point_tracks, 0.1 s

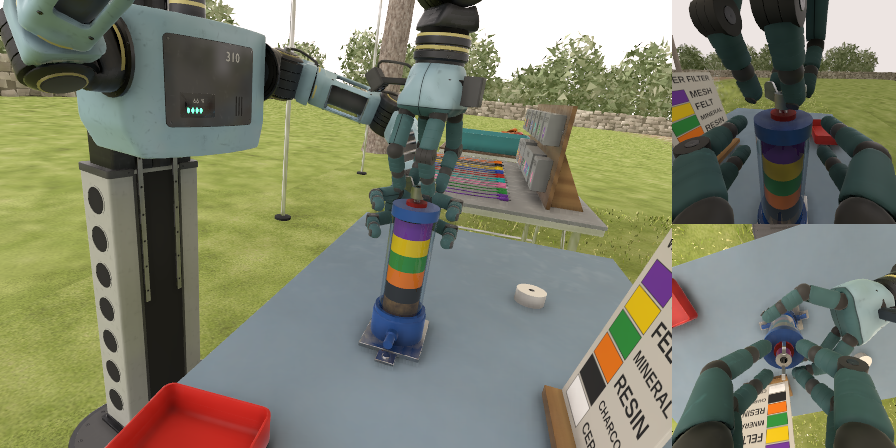R 104 -53 495, -9 94 32, 57 -22 79, 24, tips 19 -20 131, 19 20 131, -19 20 131, -19 -20 131. L 99 -1 519, -19 30 -94, -98 -15 15, 76, tips 19 46 131, 19 -46 131, -19 -46 131, -19 46 131. Base. Camera 320, 9 -94 -32
0: (436.4, 75.8, 0.456)
1: (412.6, 182.1, 0.477)
2: (426.9, 177.2, 0.512)
3: (0.019, -0.020, 0.131)
4: (0.019, 0.020, 0.131)
5: (-0.019, 0.020, 0.131)
6: (-0.019, -0.020, 0.131)
10: (412.3, 199.2, 0.631)
11: (374.7, 216.7, 0.526)
12: (449.7, 227.6, 0.512)
13: (0.019, 0.046, 0.131)
14: (0.019, -0.046, 0.131)
15: (-0.019, -0.046, 0.131)
16: (-0.019, 0.046, 0.131)
base: (0.000, 0.000, 0.000)

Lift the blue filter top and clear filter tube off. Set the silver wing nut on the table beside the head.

0: (436.6, 75.9, 0.456)
1: (413.6, 181.9, 0.479)
2: (426.2, 177.6, 0.510)
3: (0.019, -0.015, 0.131)
4: (0.019, 0.015, 0.131)
5: (-0.019, 0.015, 0.131)
6: (-0.019, -0.015, 0.131)
10: (412.5, 199.2, 0.631)
11: (377.3, 217.2, 0.526)
12: (447.6, 227.3, 0.512)
13: (0.019, 0.041, 0.130)
14: (0.019, -0.040, 0.131)
15: (-0.019, -0.040, 0.131)
16: (-0.019, 0.039, 0.131)
